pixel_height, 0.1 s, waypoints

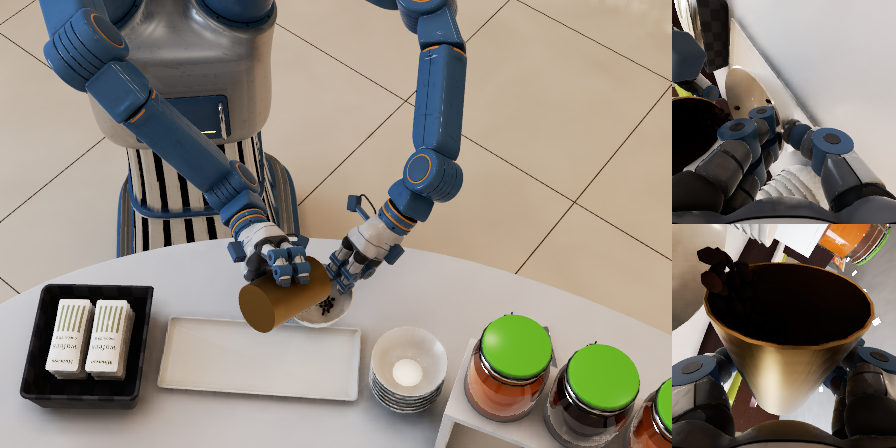R -57 1256 739, 40 -5 -91, 32 -93 19, 66, tips 0 -45 115, 15 44 117, -15 43 117. L 44 1337 818, -59 69 -41, 56 72 41, 0, tips 0 9 114, 15 -10 120, -15 -10 120. Camera 1436, 2 82 57, 100 -2 0

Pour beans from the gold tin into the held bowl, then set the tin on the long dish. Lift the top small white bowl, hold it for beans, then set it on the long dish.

R280290182498500502486t500525492i500478495m500477494 L346275101500499500500t500487491i509524481m493524481
